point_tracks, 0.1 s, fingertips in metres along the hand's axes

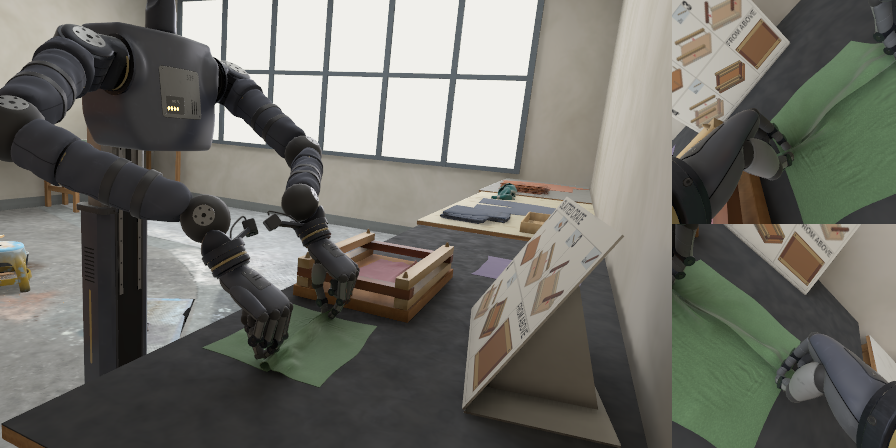R -110 196 751, -9 98 19, 93 15 -33, 0, tips 15 40 122, 17 50 122, 7 45 63, -10 43 56, -22 42 51. L -11 168 938, -9 98 19, -82 -18 54, 0, tips 15 -37 123, 18 -53 123, 7 -45 62, -10 -43 56, -22 -42 51. Base. Camera 1160, 8 -98 -19
0: (268.3, 276.5, 0.727)
1: (257.4, 350.1, 0.754)
2: (269.0, 353.2, 0.747)
3 thumb: (0.015, 0.040, 0.122)
4 index: (0.017, 0.050, 0.122)
5 middle: (0.007, 0.045, 0.063)
6 ring: (-0.010, 0.043, 0.056)
7 little: (-0.022, 0.042, 0.051)
10: (334.7, 250.4, 0.915)
11: (324.8, 309.7, 0.944)
12: (333.3, 312.6, 0.933)
13 thumb: (0.015, -0.037, 0.123)
14 index: (0.018, -0.053, 0.123)
15 middle: (0.007, -0.045, 0.062)
16 ring: (-0.010, -0.043, 0.056)
17 little: (-0.022, -0.042, 0.051)
base: (0.000, 0.000, 0.000)

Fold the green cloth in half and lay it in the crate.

0: (267.9, 265.4, 0.725)
1: (257.2, 339.8, 0.751)
2: (268.8, 342.8, 0.744)
3 thumb: (0.016, 0.052, 0.117)
4 index: (0.019, 0.042, 0.119)
7 little: (-0.021, 0.042, 0.051)
10: (335.0, 241.3, 0.914)
11: (325.6, 301.0, 0.943)
12: (334.1, 303.8, 0.932)
13 thumb: (0.017, -0.051, 0.118)
14 index: (0.019, -0.043, 0.119)
15 middle: (0.007, -0.044, 0.063)
16 ring: (-0.011, -0.043, 0.056)
17 little: (-0.021, -0.042, 0.051)
